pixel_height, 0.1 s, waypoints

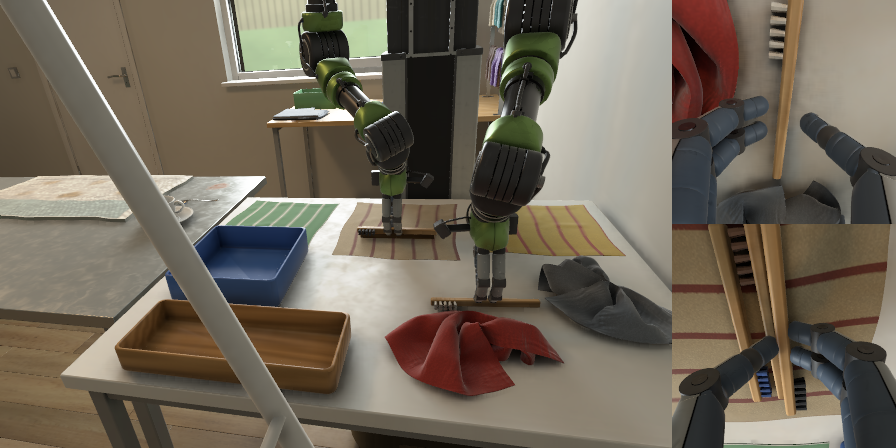R 101 416 864, 0 100 0, -22 0 -98, 6, tips 0 -12 145, 12 11 147, -12 11 147. L 219 413 600, 0 100 0, 13 0 99, 26, tips 0 22 146, 12 -21 147, -12 -21 147. Base. Camera 451, -3 42 91, 100 7 0

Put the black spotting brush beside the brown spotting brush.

R393225036500500500494t500509496i500491497m500491497 L482287036501501501499t500500500i500500500m500500500 B500500500
